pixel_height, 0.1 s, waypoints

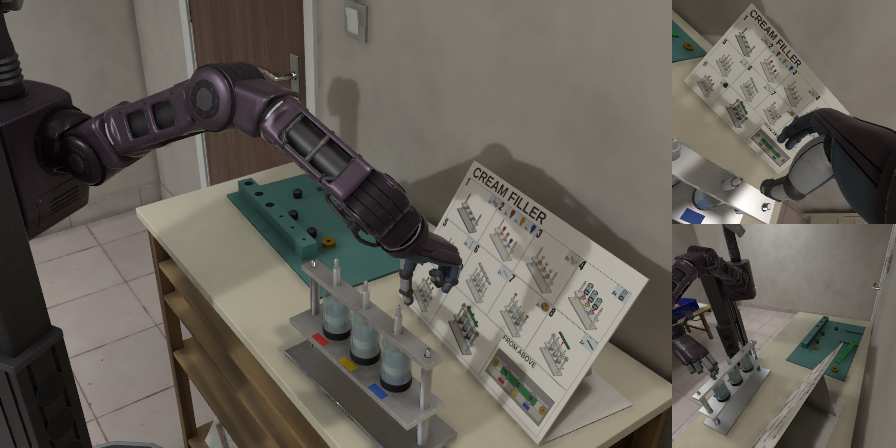R 121 604 812, 1 100 0, 85 -1 53, 47, tips 12 10 105, 20 68 106, 6 69 106, -8 33 56, -18 33 50. Base. Camera 862, 0 52 85, 100 1 0

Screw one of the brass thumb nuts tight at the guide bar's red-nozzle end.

R425290258500499500501t500500500i500501500m500501500r500500500l500501499 B500500503
